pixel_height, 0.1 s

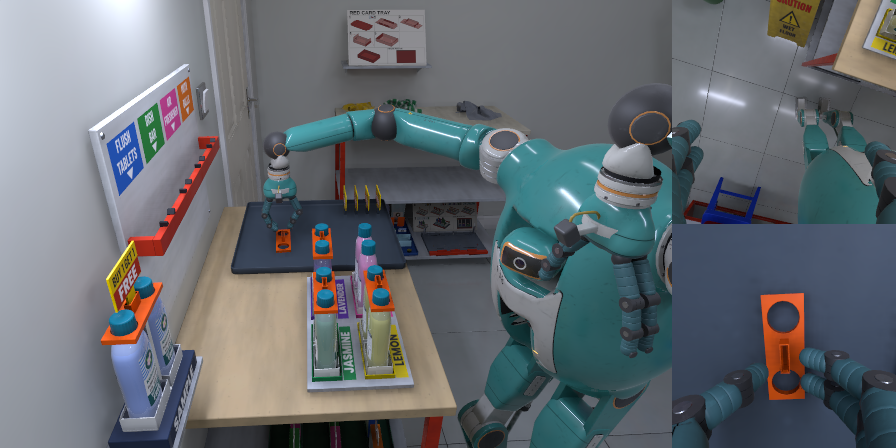R -152 616 1137, 0 100 0, -99 0 -12, 25, tips 0 -21 145, 12 20 146, -12 21 147. L 320 360 458, 0 100 0, -31 0 95, 126, tips 0 75 145, 12 -74 147, -12 -74 147. Base. Camera 676, 0 47 88, 100 0 0

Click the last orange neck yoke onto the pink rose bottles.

R282224058500500500501t500500500i500500500m500500500 L587302316 B500500500
